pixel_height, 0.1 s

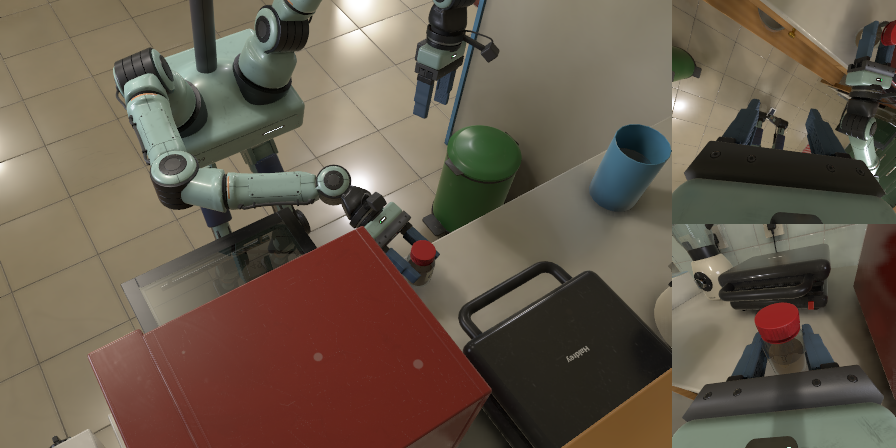R 193 997 629, 74 24 -63, -65 0 -76, 50. L 215 867 917, -5 97 -25, -63 -22 -75, 66. Camera 1072, 3 81 58, 100 -3 0

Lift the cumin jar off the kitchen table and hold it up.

R407238075500493500490 L418114196507500499500
